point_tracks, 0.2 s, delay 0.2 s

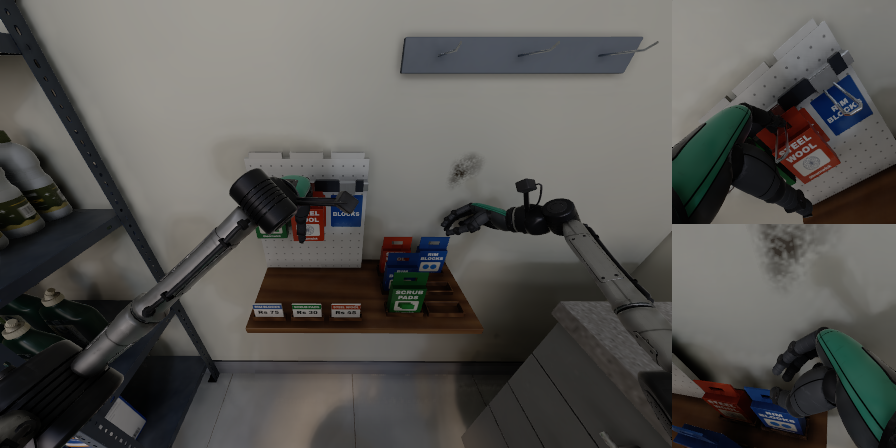R 310 12 631, -76 50 43, 7 -59 81, 13, tips 15 33 125, 24 61 125, 6 61 125, -10 40 66, -21 39 59. L -70 -20 502, 1 50 87, -1 87 -50, 96, tips 15 9 124, 24 -102 126, 7 -102 125, -10 -40 66, -21 -39 60. Base. Head 0 22. Camera 515, 0 -84 -54
0: (494.2, 204.3, 0.580)
1: (450.1, 231.2, 0.618)
2: (446.2, 224.0, 0.644)
3: (0.015, 0.033, 0.125)
4: (0.024, 0.061, 0.125)
5: (0.006, 0.061, 0.125)
6: (-0.010, 0.040, 0.066)
7: (-0.021, 0.039, 0.059)
10: (294.3, 176.5, 0.398)
11: (300.7, 237.6, 0.473)
12: (305.1, 192.3, 0.531)
13: (0.015, 0.009, 0.124)
14: (0.024, -0.102, 0.126)
15: (0.007, -0.102, 0.125)
16: (-0.010, -0.040, 0.066)
17: (-0.021, -0.039, 0.060)
base: (0.000, 0.000, 0.000)
head: (0.001, 0.386)

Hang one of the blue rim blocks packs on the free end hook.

0: (489.9, 215.3, 0.595)
1: (447.3, 241.5, 0.631)
2: (443.0, 232.6, 0.663)
3: (0.015, 0.029, 0.125)
4: (0.024, 0.064, 0.125)
5: (0.006, 0.064, 0.125)
10: (292.7, 174.0, 0.405)
11: (299.7, 234.5, 0.480)
12: (305.5, 190.2, 0.537)
14: (0.024, -0.102, 0.125)
15: (0.007, -0.102, 0.126)
